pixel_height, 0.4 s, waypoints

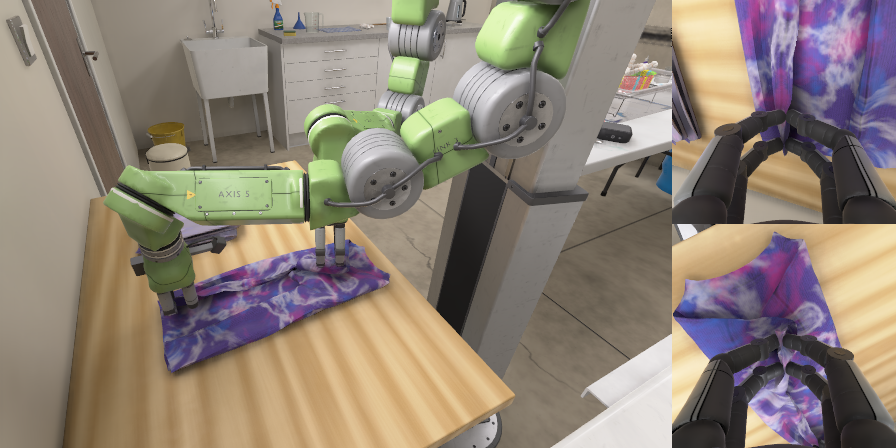R -7 476 565, 1 97 -22, 4 -22 -97, 0, tips 18 -10 144, 18 6 142, -18 8 143, -18 -8 143. L -274 487 472, -12 96 25, 40 28 -87, 0, tips 19 8 144, 18 -6 143, -18 -7 143, -18 9 144. Base. Camera 518, 1 57 82, 100 -1 0

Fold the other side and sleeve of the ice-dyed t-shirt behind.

R331260041500496500500t500522488i500473483m500470481r500530482 L180296031t500478487i500528482m500531480r500469481 B500500500
